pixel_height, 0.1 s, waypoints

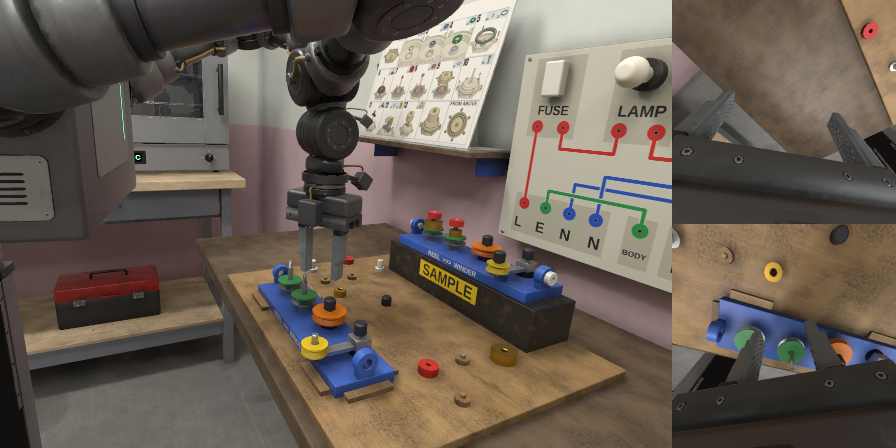R -12 233 610, 0 100 0, 84 0 -55, 48. L -10 140 991, 0 100 0, -40 0 -92, 110. Camera 316, 1 26 97, 100 -5 0

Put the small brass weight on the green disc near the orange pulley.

R338271057500500500485 L328174175500499500500
